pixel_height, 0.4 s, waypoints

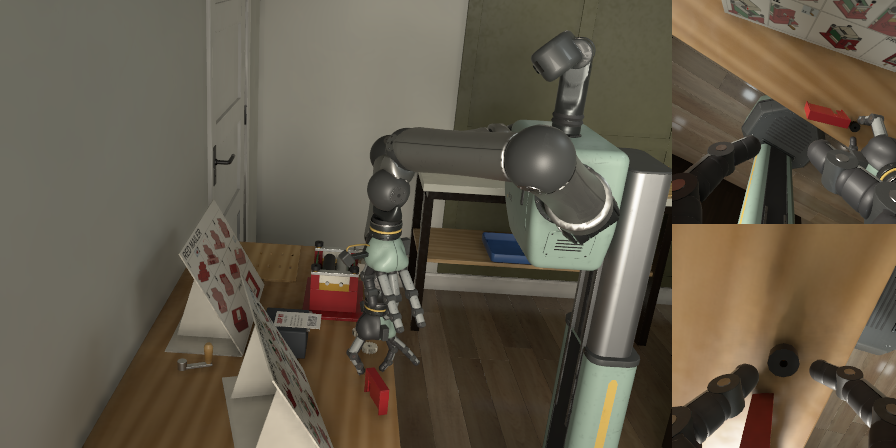R 133 872 1389, 0 100 0, 94 0 34, 36, tips 0 -28 144, 23 102 129, 0 26 146, -23 102 129. L 117 602 1173, 1 100 0, -47 0 88, 34, tips 0 27 145, 23 -103 129, 0 -25 147, -23 -103 129. Base. Camera 909, 2 35 94, 100 -6 0

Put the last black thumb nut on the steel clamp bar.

R371372020500500500501t500500500i500500500m500500499r500499501 L379305308500500500499t500499500i500500500m500500500r500500500 B500500500
